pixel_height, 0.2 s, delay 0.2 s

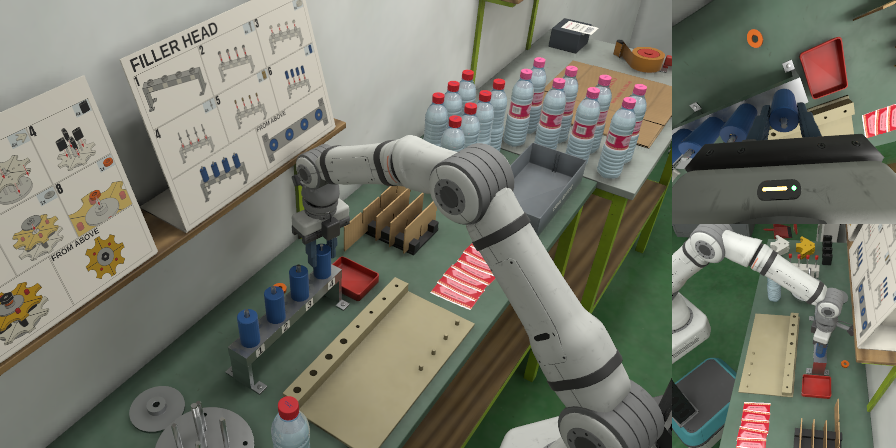R -39 935 1052, 0 100 0, 81 0 59, 37. Base. Camera 1084, -1 63 78, 100 1 0

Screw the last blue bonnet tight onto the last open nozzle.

R321255149501617499463 B500500500
